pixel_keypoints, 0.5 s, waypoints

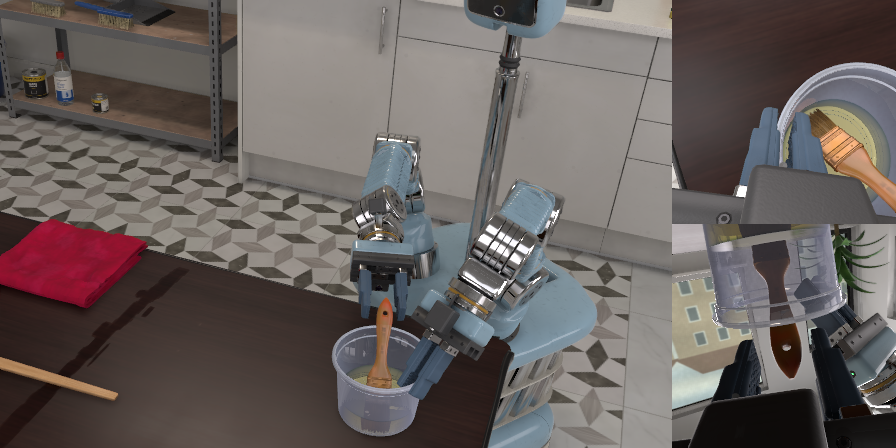R 70 123 1198, -1 65 -76, 100 8 5, 42. L 105 216 1093, -54 84 -1, -66 -42 62, 12. Camera 1625, 6 -86 -51

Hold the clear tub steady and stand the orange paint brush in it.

R543534507525613507566617507 L624626500569729499584745501
